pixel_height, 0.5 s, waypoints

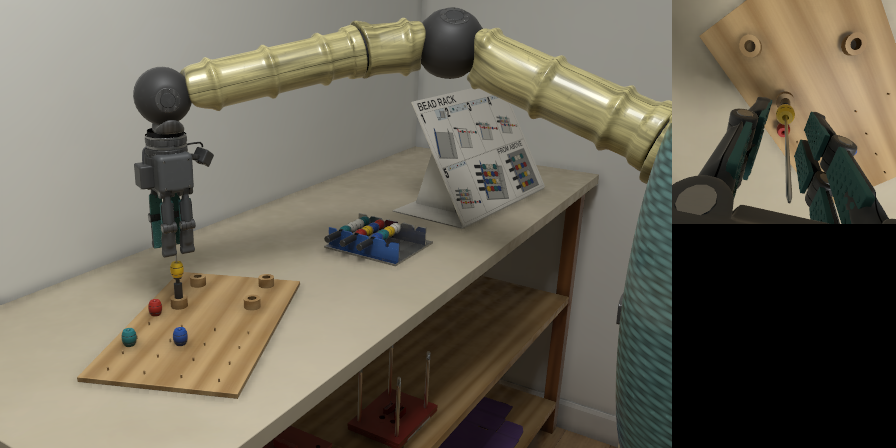R -261 414 1110, 0 100 0, 53 0 -85, 36. Base. Camera 541, 0 33 94, 100 -1 0

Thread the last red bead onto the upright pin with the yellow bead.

R150248122500449501500 B500500500
